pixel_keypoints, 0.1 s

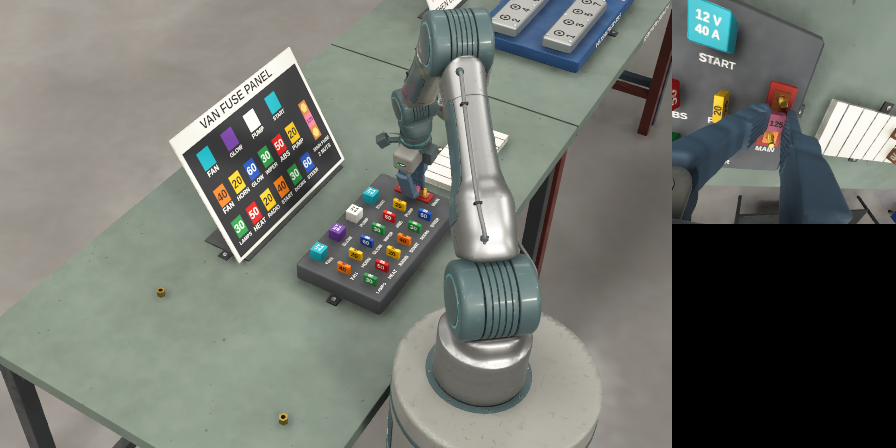R 178 -86 2010, 8 62 78, 52 -69 50, 18. Base. Camera 1346, 0 -74 -67

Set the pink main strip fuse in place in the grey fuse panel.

R578386500573453498585429502 B500500500
